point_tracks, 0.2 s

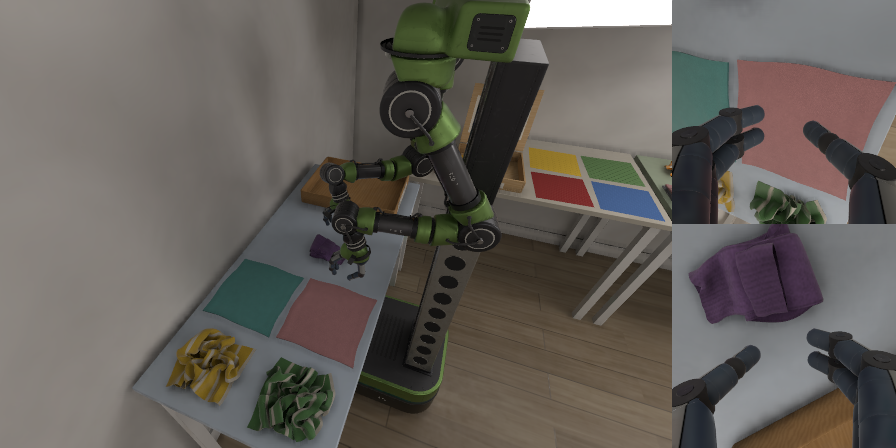R -2 5 1281, -19 63 75, -76 -58 29, 42, tips 0 -30 146, 12 29 147, -12 29 147. L 24 159 1057, -30 64 71, 88 47 -5, 35, tips 0 26 146, 12 -26 146, -12 -25 147. Base. Camera 1760, 0 -75 -66
0: (340.5, 203.9, 1.191)
1: (340.4, 228.8, 1.272)
2: (328.5, 219.8, 1.290)
3: (0.000, -0.030, 0.146)
4: (0.012, 0.029, 0.147)
5: (-0.012, 0.029, 0.147)
10: (354.9, 250.3, 0.972)
11: (349.6, 275.6, 1.055)
12: (334.9, 267.6, 1.058)
13: (0.000, 0.026, 0.146)
14: (0.012, -0.026, 0.146)
15: (-0.012, -0.025, 0.147)
base: (0.000, 0.000, 0.000)

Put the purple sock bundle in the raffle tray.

0: (327.4, 206.8, 1.198)
1: (329.7, 232.3, 1.275)
2: (317.1, 224.6, 1.294)
3: (0.000, -0.031, 0.145)
4: (0.012, 0.028, 0.146)
10: (354.6, 250.3, 0.972)
11: (349.5, 275.7, 1.055)
12: (334.6, 267.6, 1.058)
14: (0.012, -0.026, 0.147)
15: (-0.012, -0.026, 0.147)
